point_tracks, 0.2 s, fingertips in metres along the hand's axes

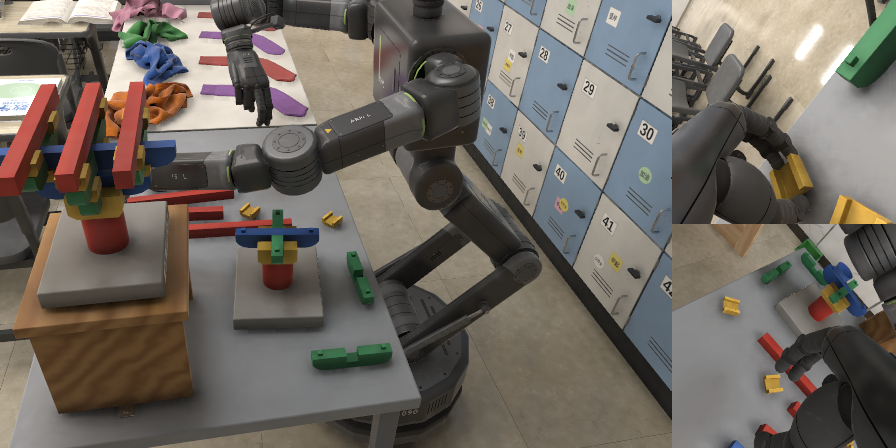R -177 -249 1286, -6 80 59, 45 55 -70, 58, tips 15 11 125, 24 83 126, 6 83 125, -10 40 66, -21 39 60. L -491 70 1120, -6 89 45, 100 5 2, 32, tips 15 -22 125, 24 -69 126, 6 -68 126, -10 -40 66, -21 -39 59. Base. Camera 1571, 5 -80 -60
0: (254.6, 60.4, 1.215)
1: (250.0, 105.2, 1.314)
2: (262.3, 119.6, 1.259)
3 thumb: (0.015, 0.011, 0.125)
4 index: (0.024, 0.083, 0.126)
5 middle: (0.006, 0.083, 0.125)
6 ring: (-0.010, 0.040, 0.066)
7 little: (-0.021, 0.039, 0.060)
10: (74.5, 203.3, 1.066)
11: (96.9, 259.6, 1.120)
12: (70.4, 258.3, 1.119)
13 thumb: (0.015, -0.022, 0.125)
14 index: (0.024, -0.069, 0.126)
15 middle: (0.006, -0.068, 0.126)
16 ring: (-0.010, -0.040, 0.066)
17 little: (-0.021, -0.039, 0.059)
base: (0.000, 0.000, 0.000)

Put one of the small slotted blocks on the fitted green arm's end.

0: (254.7, 60.5, 1.215)
1: (250.1, 105.3, 1.313)
2: (262.3, 119.7, 1.259)
10: (73.2, 189.0, 1.044)
11: (91.4, 247.0, 1.098)
12: (73.2, 245.7, 1.099)
13 thumb: (0.016, -0.035, 0.122)
14 index: (0.023, -0.063, 0.124)
15 middle: (0.006, -0.062, 0.123)
16 ring: (-0.010, -0.040, 0.063)
17 little: (-0.021, -0.039, 0.056)
